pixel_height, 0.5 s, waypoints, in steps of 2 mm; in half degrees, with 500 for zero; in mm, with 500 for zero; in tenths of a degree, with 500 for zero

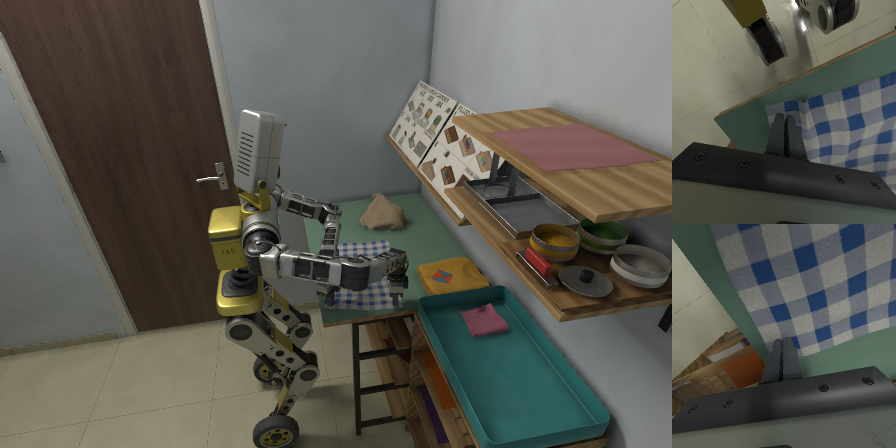R 174 1033 1082, 2 100 1, 8 -1 100, 2. L -70 1033 1090, 1 100 -1, 48 1 88, 3. Base. Camera 1826, -3 53 85, 100 5 0

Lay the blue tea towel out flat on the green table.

R388306395499517502504 L324300395501521501504 B500500500
